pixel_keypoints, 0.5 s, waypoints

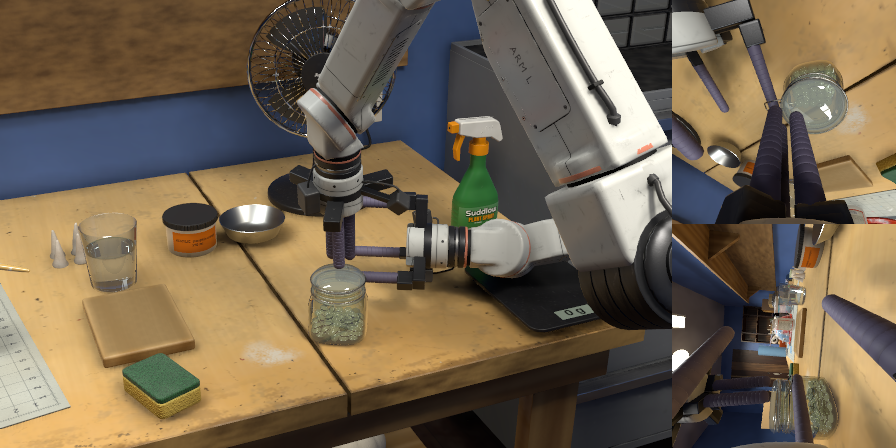R 16 29 1483, -100 -4 9, 8 21 97, 116. L 6 46 1391, 2 79 61, -12 61 -78, 13. Camera 746, 0 -90 -43

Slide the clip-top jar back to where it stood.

R621506500540509501546505502 L500436499501550497504526499
